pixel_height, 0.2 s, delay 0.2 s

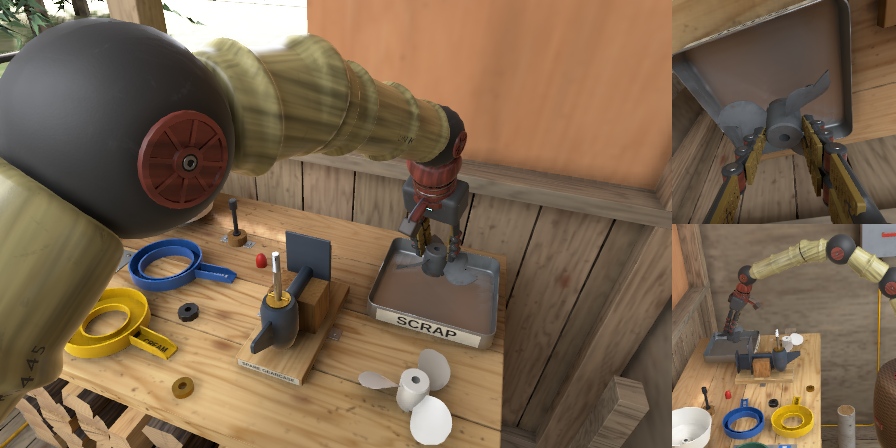R 200 455 617, 24 91 34, -82 0 57, 43. Camera 579, 1 55 83, 100 -3 0

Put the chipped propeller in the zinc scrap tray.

R432265077500500500491
